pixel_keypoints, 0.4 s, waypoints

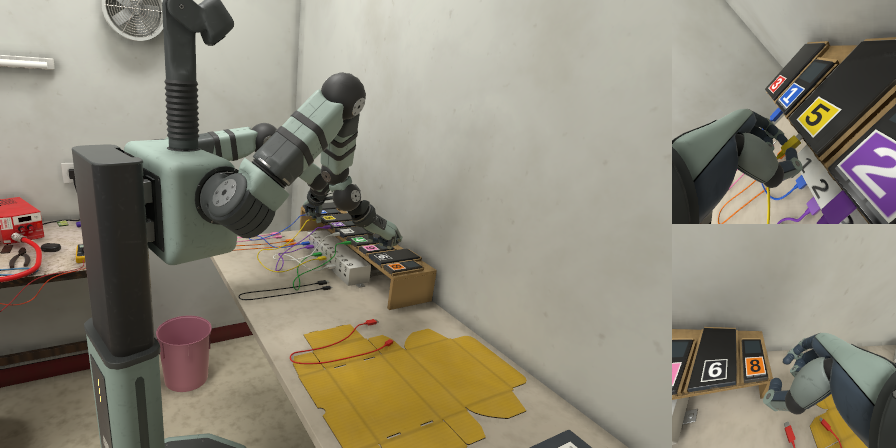R 131 55 1209, 4 66 75, 97 15 -19, 14, tips 14 21 91, 14 59 92, 6 36 62, -8 33 55. L -76 -9 1622, 2 91 42, 40 38 -83, 2, tips 17 -28 91, 15 -47 91, 5 -38 53, -9 -36 47. Base. Camera 647, 8 -94 -33

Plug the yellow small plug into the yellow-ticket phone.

R548484500542528499551530501t500500500i500500500m500500499r500500500 L478449502480496504479493499t502485493i503513492r500500500 B500500500
